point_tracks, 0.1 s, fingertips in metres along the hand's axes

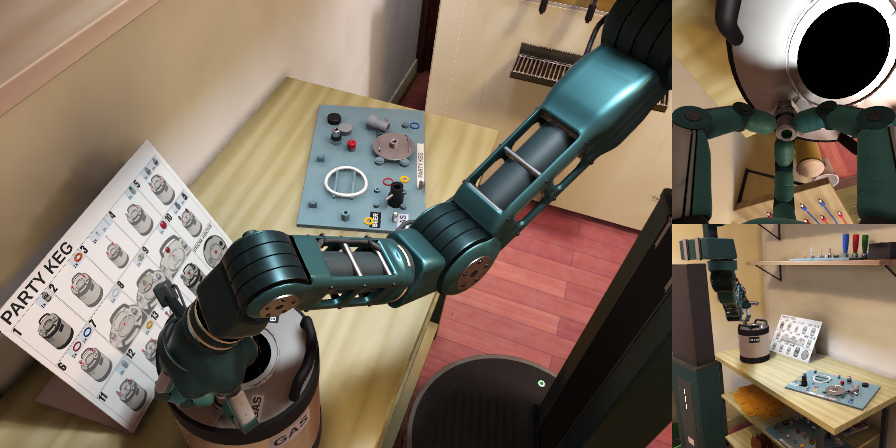R -134 210 692, 0 67 74, 99 -12 11, 19, tips 0 -17 135, 16 9 136, -15 8 135. Base. Camera 1705, 0 -68 -73
0: (206.2, 346.9, 0.603)
1: (206.2, 401.4, 0.690)
2: (238.9, 396.5, 0.694)
3 thumb: (0.000, -0.017, 0.135)
4 index: (0.016, 0.009, 0.136)
5 middle: (-0.015, 0.008, 0.135)
base: (0.000, 0.000, 0.000)

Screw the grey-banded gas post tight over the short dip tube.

0: (208.0, 347.0, 0.602)
1: (208.4, 401.5, 0.689)
2: (239.9, 396.8, 0.693)
3 thumb: (0.000, -0.017, 0.134)
4 index: (0.014, 0.009, 0.135)
5 middle: (-0.014, 0.008, 0.136)
